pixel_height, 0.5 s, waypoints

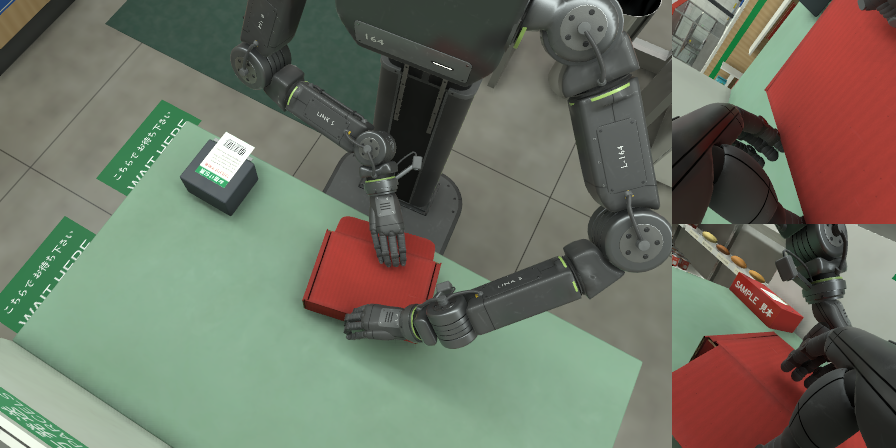R 133 999 350, 19 89 -41, 4 -43 -90, 72, tips 13 -4 104, 17 81 105, 4 80 105, -11 81 102, -23 81 89. L 76 1013 190, -19 97 -12, 95 15 -29, 60, tips 12 -3 105, 17 -76 105, 4 -76 105, -11 -76 102, -22 -76 91. Base. Camera 1080, 1 93 37, 100 -1 0

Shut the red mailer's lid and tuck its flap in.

R397245085503501501508t498493499i500505500m500509500r500507500l500506497 L369327066500500500501t500500500i501500500m500500500l500498500 B500500500
